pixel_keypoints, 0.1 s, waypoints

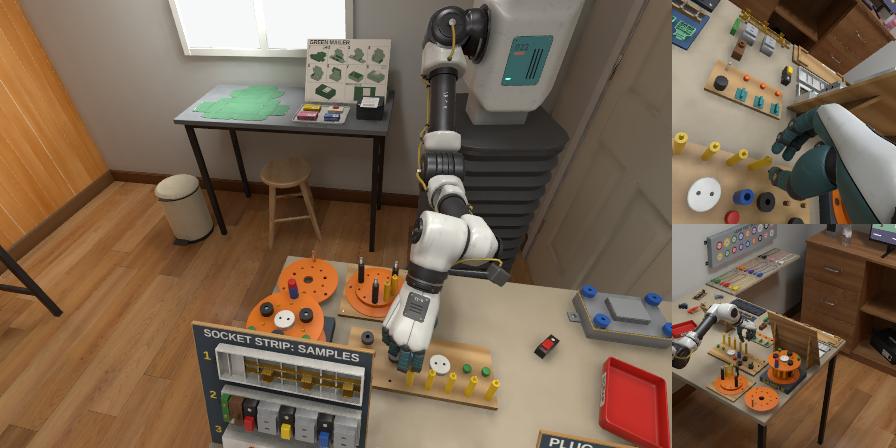R 137 233 608, 4 75 66, -45 60 -66, 14, tips 15 33 124, 24 61 125, 6 61 125, -10 40 66, -21 39 59. Base. Camera 685, -4 -76 -65

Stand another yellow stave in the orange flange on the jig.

R586648499579695496574715501t500500500i500499500m500499500r500500500l500500500 B500500500
